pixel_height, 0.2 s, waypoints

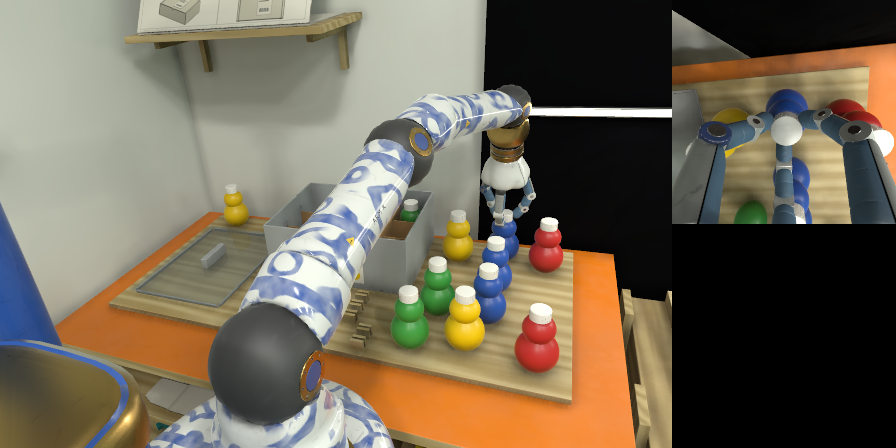R 305 495 956, 8 97 23, 54 15 -83, 28, tips 0 -21 147, 22 13 147, -17 10 147. Base. Camera 617, -4 45 89, 100 9 0

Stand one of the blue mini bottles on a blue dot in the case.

R488166229500491499483t500513496i485491494m512493494 B500500500
